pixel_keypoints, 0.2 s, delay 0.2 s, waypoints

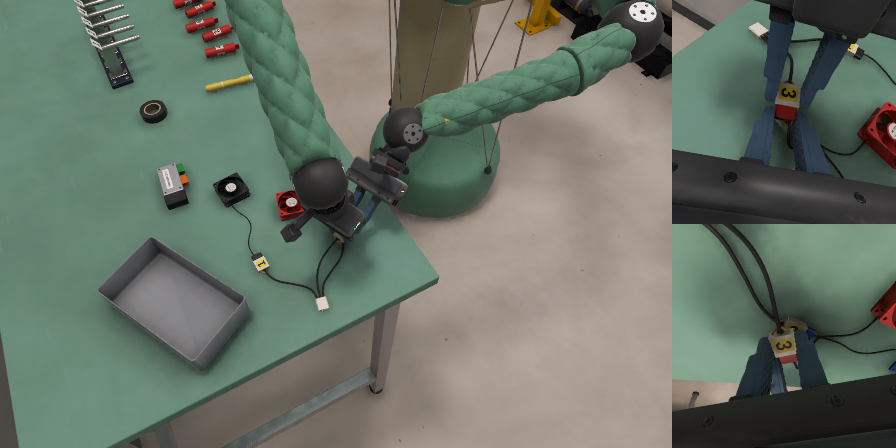R 10 16 972, 17 40 90, -77 -52 37, 23. L 31 -1 992, -49 85 20, -77 -53 37, 20. Camera 1720, -3 -55 -84

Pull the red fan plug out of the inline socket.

R492471500508516504500507495 L548413506514488502523495509
